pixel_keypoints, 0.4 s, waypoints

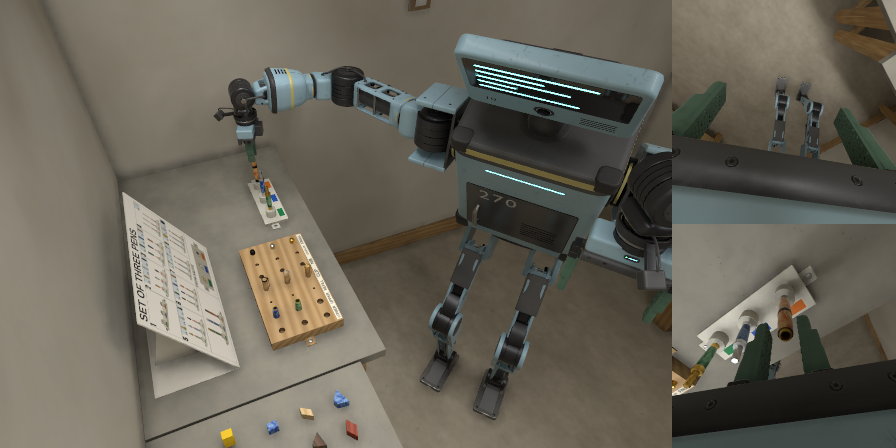R -263 -217 1480, 3 73 68, -1 -68 73, 27. L 408 110 712, 2 73 68, -85 -35 39, 110. Base. Camera 988, -2 -73 -68

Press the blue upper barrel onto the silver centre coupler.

R409340476 L799523500 B500500500
